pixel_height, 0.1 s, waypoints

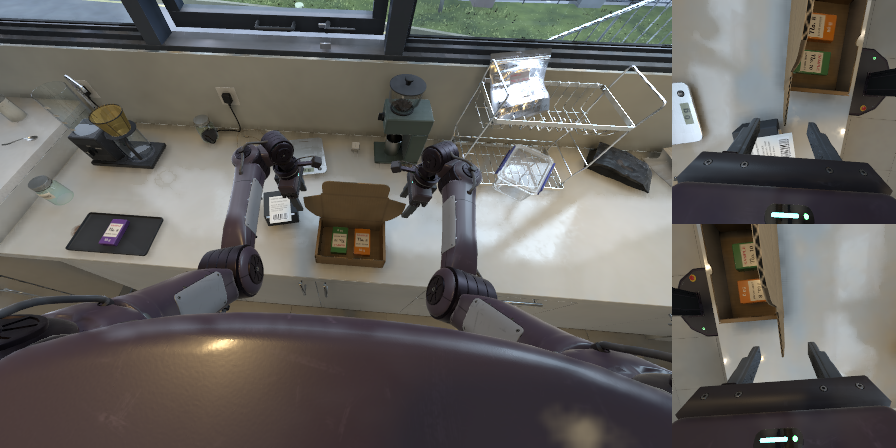R 218 654 441, -17 99 0, 8 1 100, 67. L -112 654 467, 17 98 -3, -8 -1 -100, 67. Base. Camera 838, 0 87 49, 100 0 0

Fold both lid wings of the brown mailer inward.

R401204181500501500500 L305197182500499500500 B500500500
